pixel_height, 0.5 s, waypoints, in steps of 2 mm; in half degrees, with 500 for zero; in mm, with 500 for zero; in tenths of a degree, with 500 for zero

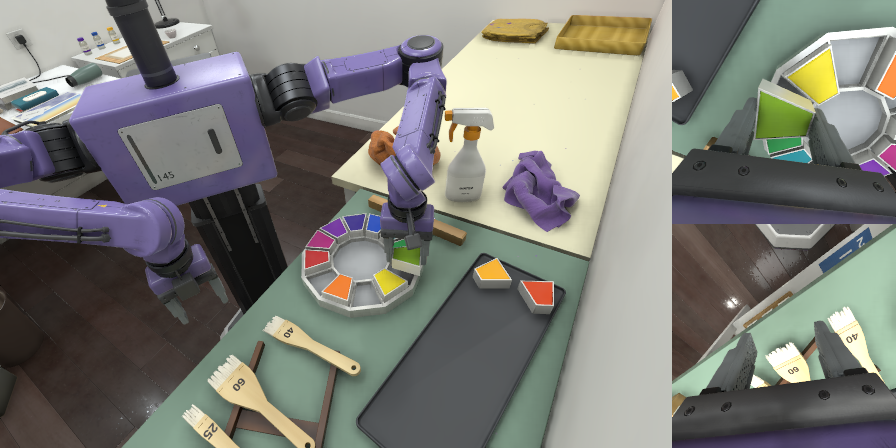R -322 551 391, 0 100 0, 86 0 51, 67. L 75 581 498, 0 100 -1, -98 0 21, 58. Base. Camera 1534, -8 69 72, 99 12 0

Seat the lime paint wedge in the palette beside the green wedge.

R202303492500500500501 L400252473501530501494 B500500500
